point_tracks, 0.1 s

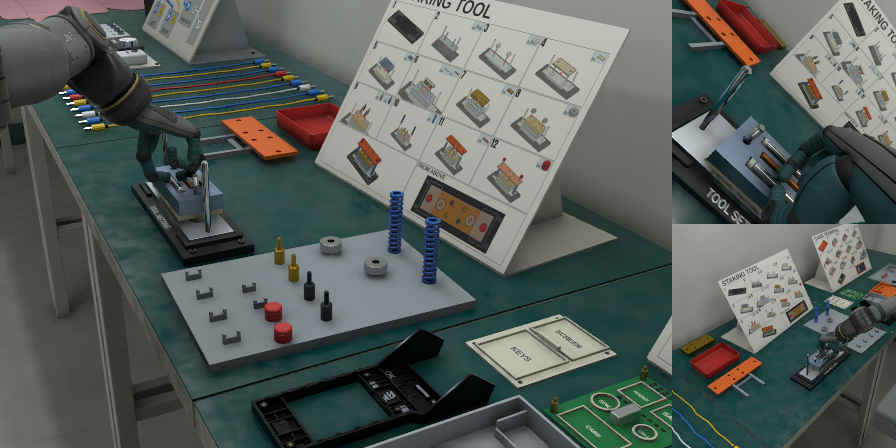R -203 -52 1003, -1 91 42, 91 -17 38, 1, tips 15 28 90, 16 47 92, 6 37 54. Base. Camera 434, 1 -91 -42
0: (167.1, 89.6, 0.953)
1: (166.3, 183.4, 0.999)
2: (182.9, 180.9, 1.008)
3: (0.015, 0.028, 0.090)
4: (0.016, 0.047, 0.092)
5: (0.006, 0.037, 0.054)
base: (0.000, 0.000, 0.000)

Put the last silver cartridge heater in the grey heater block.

0: (166.7, 88.9, 0.953)
1: (164.1, 183.1, 0.998)
2: (184.3, 180.1, 1.008)
3: (0.015, 0.024, 0.090)
4: (0.015, 0.051, 0.092)
